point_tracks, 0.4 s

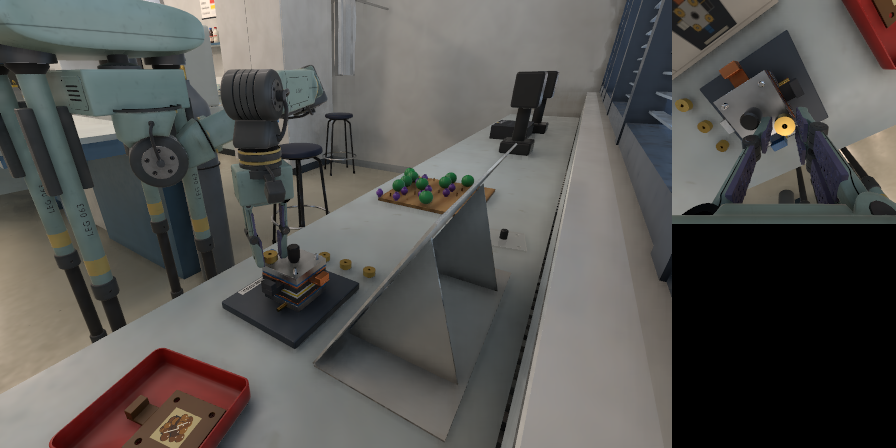R -113 44 565, 1 91 42, -91 18 -38, 30. Base. Camera 386, -1 -91 -42
0: (261.8, 180.9, 0.515)
1: (283.1, 245.5, 0.574)
2: (254.5, 251.6, 0.556)
base: (0.000, 0.000, 0.000)

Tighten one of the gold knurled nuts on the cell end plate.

0: (261.7, 180.8, 0.516)
1: (274.0, 241.6, 0.588)
2: (263.6, 255.7, 0.543)
